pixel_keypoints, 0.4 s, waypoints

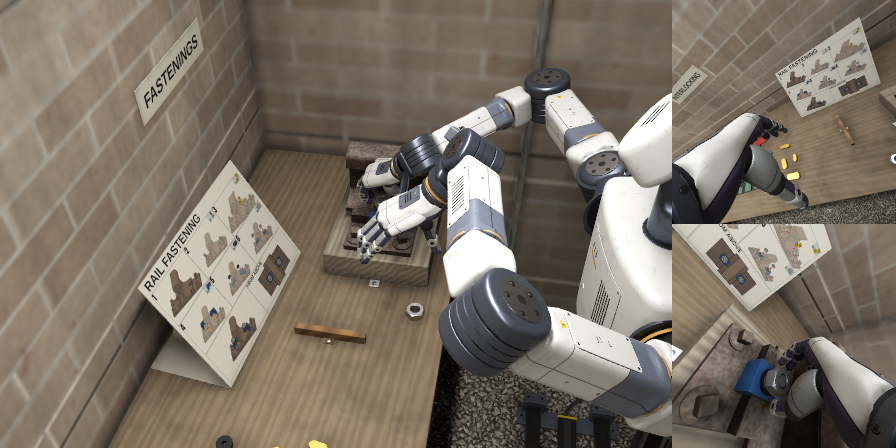R 111 -58 1662, 18 48 86, -93 -20 31, 52, tips 15 13 125, 24 80 126, 6 80 126, -10 40 66, -22 39 59. L 109 40 1188, 6 75 66, 100 0 -8, 96, tips 15 12 123, 21 -106 124, 4 -106 125, -13 -107 122, -28 -104 102. Base. Camera 1223, -6 -75 -66

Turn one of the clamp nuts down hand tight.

R552420499558458510535467490t500509500i500492500m500492500r500500499l500500500 L564451500 B500500500
